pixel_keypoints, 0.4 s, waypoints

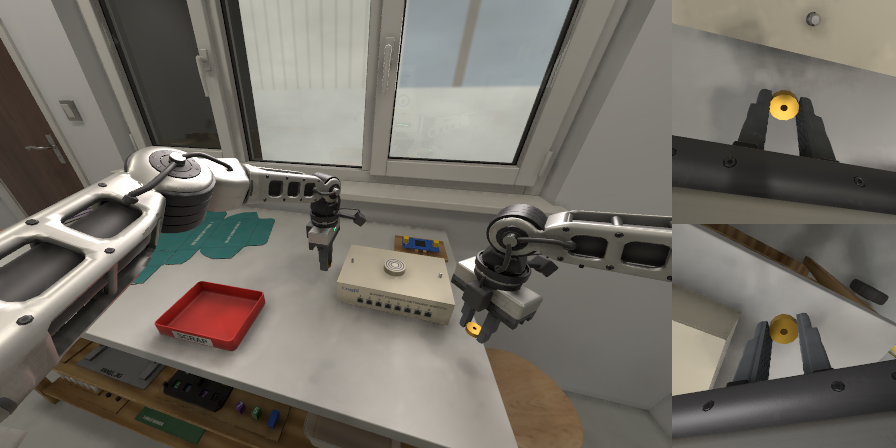R 257 191 414, 1 88 47, 40 43 -81, 26. L -26 103 602, 0 88 47, -27 46 -85, 26. Base. Camera 427, 0 -88 -48

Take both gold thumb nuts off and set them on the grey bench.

R649608557622663540638688561 L489515528488576532492564519 B500500500
